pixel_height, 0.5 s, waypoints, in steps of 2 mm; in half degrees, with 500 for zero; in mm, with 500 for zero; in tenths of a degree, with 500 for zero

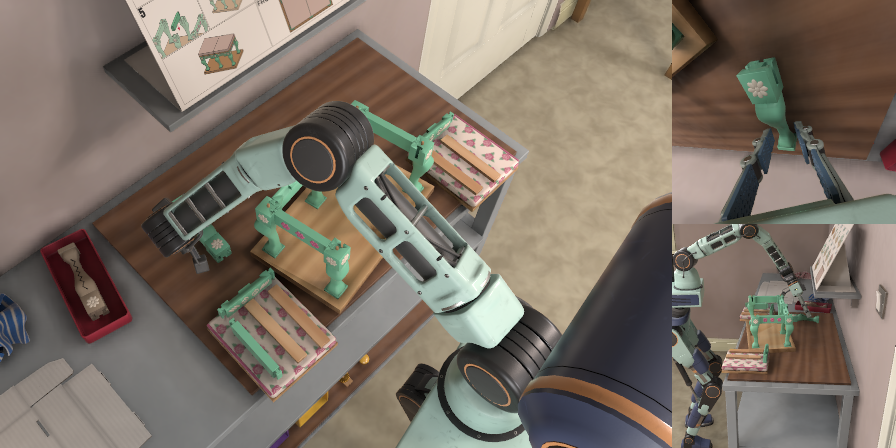R -273 1131 695, -10 81 57, -71 34 -61, 38. Base. Camera 1966, 2 85 52, 100 -2 0

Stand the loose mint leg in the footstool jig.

R188217411500499500490 B500500500
